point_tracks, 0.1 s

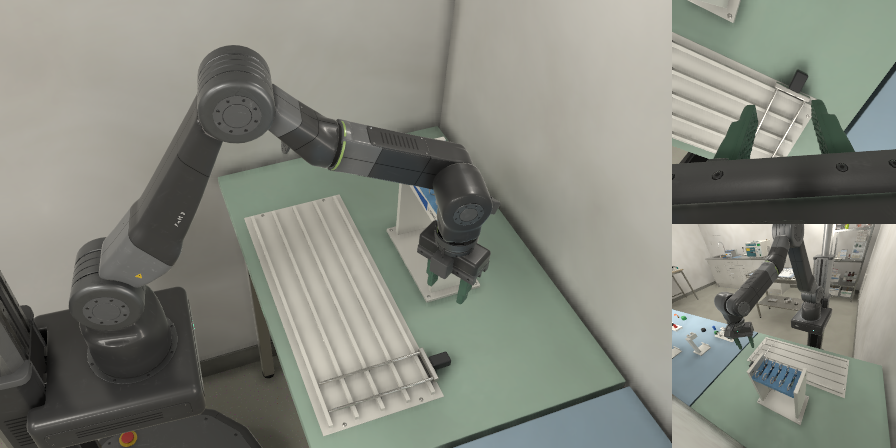R 194 110 1208, 2 67 74, 76 47 -44, 50. Base. Camera 1142, -1 -70 -72
0: (454.1, 241.4, 1.119)
1: (429.9, 275.8, 1.224)
2: (463.5, 296.5, 1.193)
base: (0.000, 0.000, 0.000)

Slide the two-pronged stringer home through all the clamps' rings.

0: (451.8, 258.5, 1.134)
1: (430.4, 289.9, 1.241)
2: (459.7, 314.2, 1.204)
